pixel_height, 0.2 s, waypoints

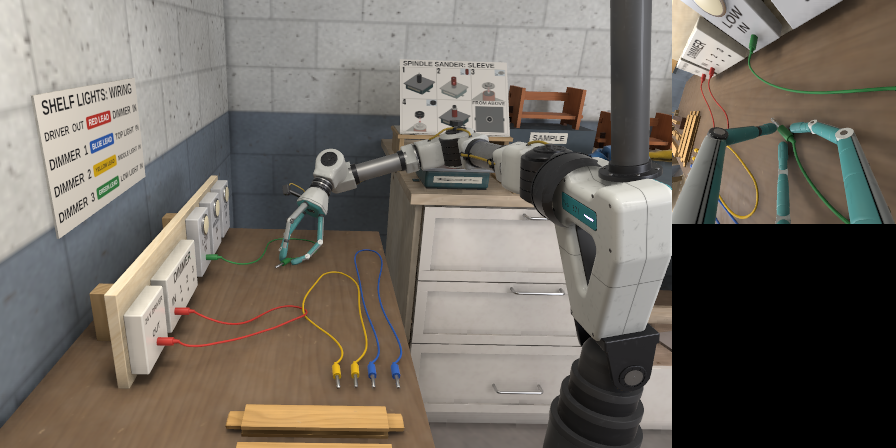R -109 514 1131, -36 67 -64, 33 74 59, 25, tips 0 -19 199, 16 8 199, -17 8 199. Base. Camera 529, 1 35 94, 100 -3 0

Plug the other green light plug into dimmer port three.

R286257014500500500496t500504500i497500501m503500501 B500500500
